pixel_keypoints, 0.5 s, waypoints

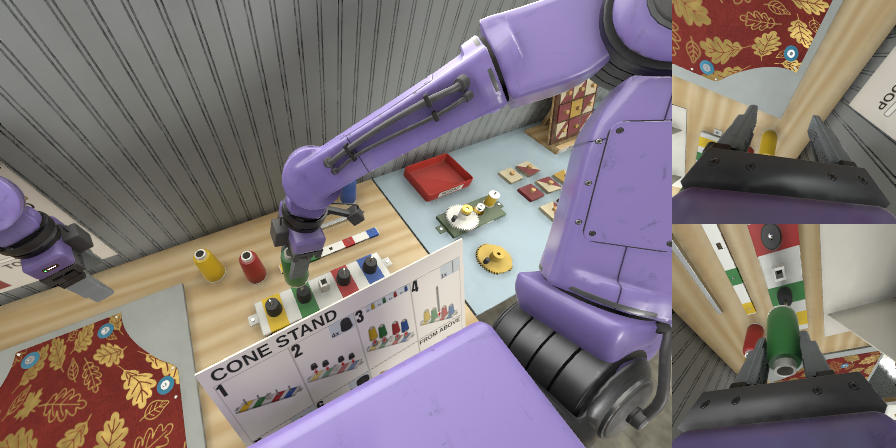R -82 70 522, -24 65 72, 38 75 -54, 43. L -441 97 503, 0 59 81, -64 -62 46, 72. Base. Head -25 54. Camera 636, 0 -59 -81

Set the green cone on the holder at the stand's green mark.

R471511540457552526465585539 L204525501
